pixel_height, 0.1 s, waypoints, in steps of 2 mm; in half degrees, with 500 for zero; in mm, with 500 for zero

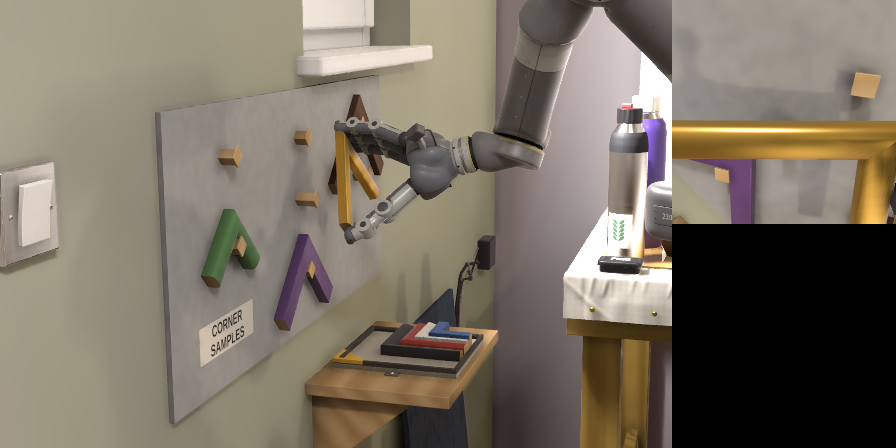R 22 261 1774, -94 25 23, -1 -71 71, 152, tips 0 -101 170, 30 97 174, 0 98 173, -30 100 173. Camera 1517, 0 18 98, 100 2 0

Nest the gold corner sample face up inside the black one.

R363198613500493483500t500515506i500494503m500493503r500488505
